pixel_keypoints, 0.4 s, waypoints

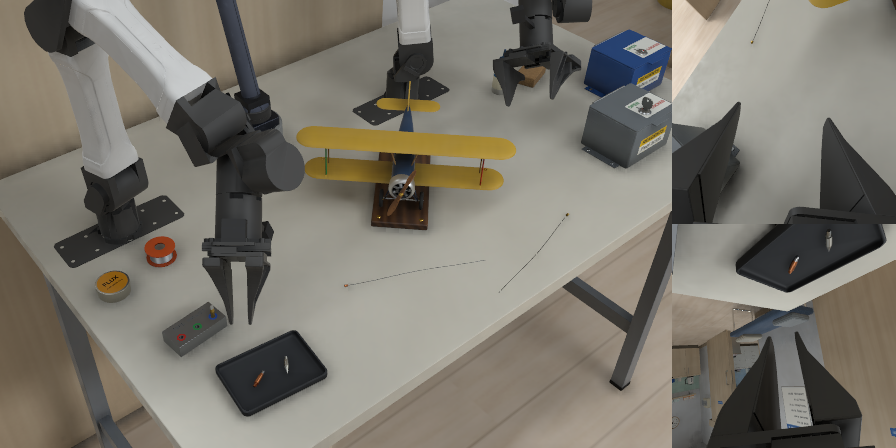R -120 115 1032, -1 99 -11, 100 1 0, 21. L 328 -217 1389, 1 99 -10, -83 7 56, 75. Camera 1665, 0 -75 -66

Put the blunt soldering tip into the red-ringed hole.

R446531498406661504435674495
